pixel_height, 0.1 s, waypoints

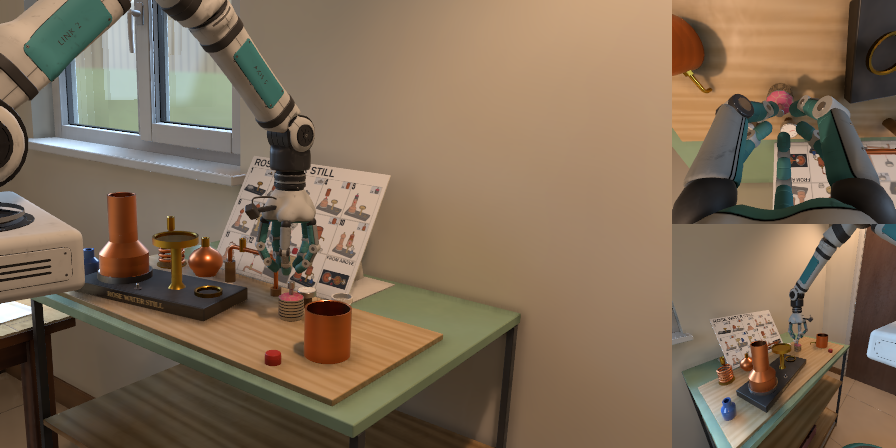R -81 372 1245, -1 100 0, 6 0 100, 32, tips 0 -24 146, 23 -7 146, 14 19 146, -14 19 146, -22 -8 146. Base. Camera 492, 1 23 97, 100 -3 0

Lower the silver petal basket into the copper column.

R291267113501499499501t500500500i500500501m500501500r500500500l500501501 B500500500
